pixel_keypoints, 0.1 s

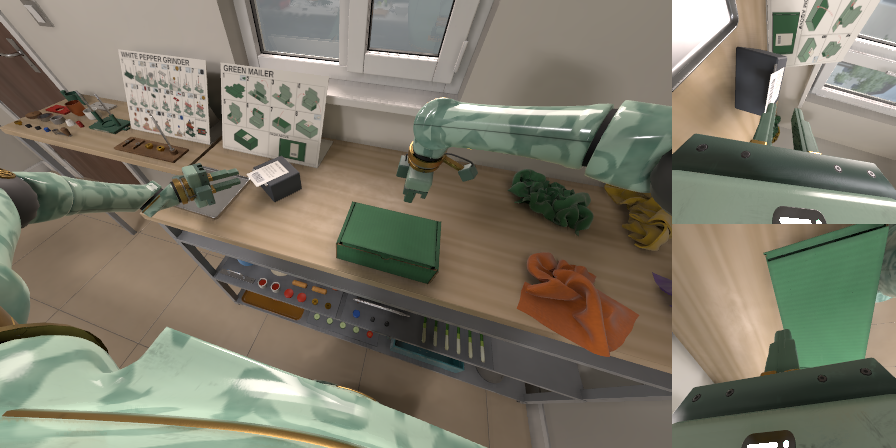R 180 -67 575, 3 49 87, -29 84 -46, 0. L -300 -139 691, 78 -37 51, 13 -69 -71, 23. Base. Head 17 52. Camera 565, 0 -62 -78

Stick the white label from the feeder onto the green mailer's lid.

R586406500572453500571463500 L357447506 E499500
